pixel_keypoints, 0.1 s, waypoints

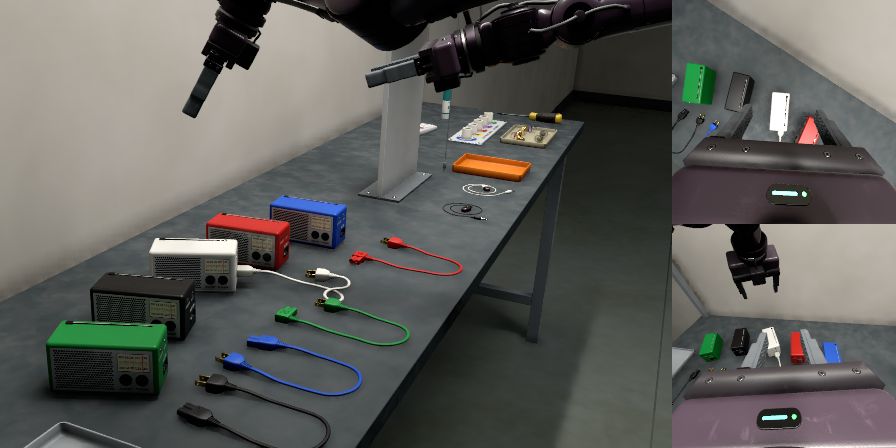R 61 -217 1141, -94 22 28, 20 -33 92, 46. L -203 -179 1132, -50 82 27, -6 -34 94, 90. Camera 1319, 5 -94 -34

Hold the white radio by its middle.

R618274509536311508543300508 L398234508364330507356354508
